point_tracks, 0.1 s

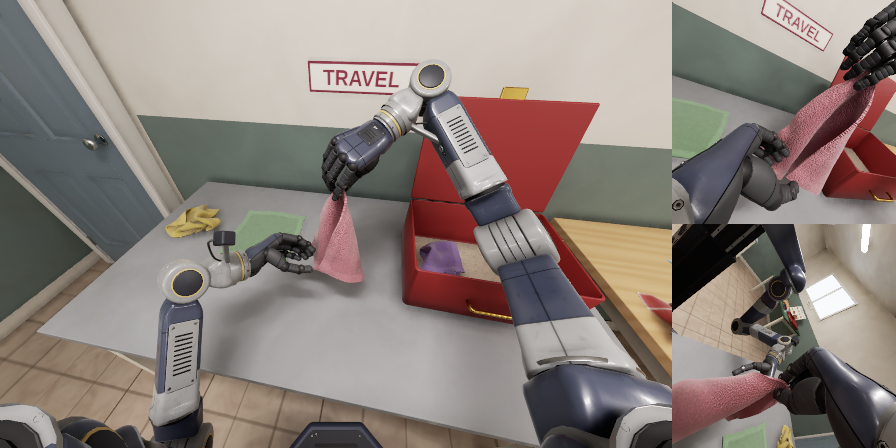R 4 -66 444, -46 60 65, -62 31 -72, 0, tips 19 44 124, 22 56 127, 4 45 125, -13 47 122, -28 49 109. L -64 80 514, 88 35 31, 0 67 -74, 36, tips 15 -21 124, 21 -72 125, 4 -73 126, -13 -73 121, -27 -75 110. Base. Head 0 42. Camera 1407, 0 -74 -67
0: (371.4, 138.3, 0.366)
1: (340.1, 188.8, 0.451)
2: (334.0, 190.8, 0.437)
3: (0.019, 0.044, 0.124)
4: (0.022, 0.056, 0.127)
5: (0.004, 0.045, 0.125)
6: (-0.013, 0.047, 0.122)
7: (-0.028, 0.049, 0.109)
10: (255.0, 240.9, 0.476)
11: (305.8, 268.0, 0.493)
12: (308.1, 248.7, 0.534)
13: (0.015, -0.021, 0.124)
14: (0.021, -0.072, 0.125)
15: (0.004, -0.073, 0.126)
16: (-0.013, -0.073, 0.121)
17: (-0.027, -0.075, 0.110)
base: (0.000, 0.000, 0.000)
head: (0.001, 0.733)

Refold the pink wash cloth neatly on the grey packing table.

0: (371.3, 138.3, 0.366)
1: (340.1, 188.8, 0.451)
2: (333.9, 190.8, 0.437)
3: (0.020, 0.078, 0.105)
4: (0.019, 0.032, 0.116)
5: (0.005, 0.037, 0.120)
6: (-0.013, 0.048, 0.122)
10: (263.1, 243.7, 0.482)
11: (313.0, 270.5, 0.498)
12: (314.8, 251.1, 0.540)
14: (0.021, -0.073, 0.126)
15: (0.004, -0.073, 0.125)
